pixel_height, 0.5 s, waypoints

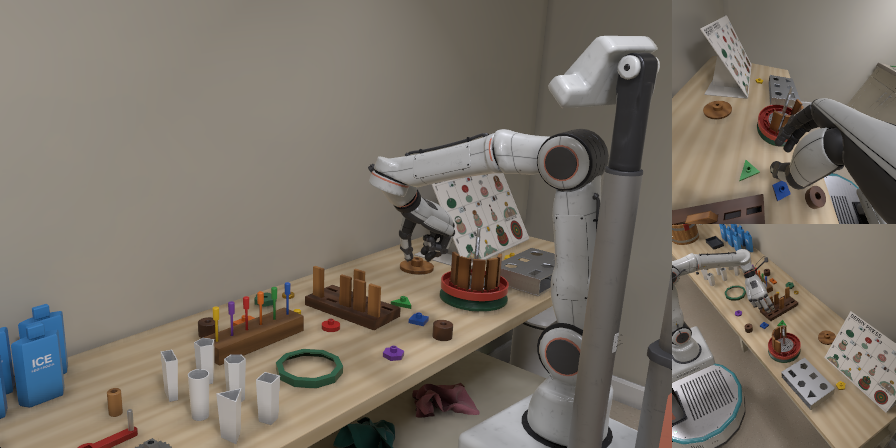R 219 564 1623, -10 94 33, 93 -3 37, 29, tips 21 41 177, 34 92 178, 9 91 178, -14 57 94, -31 55 85. Base. Camera 734, 1 29 96, 100 -2 0

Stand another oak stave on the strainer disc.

R358261131499445504500t500500500m500500500r500500500l500500500 B500500500
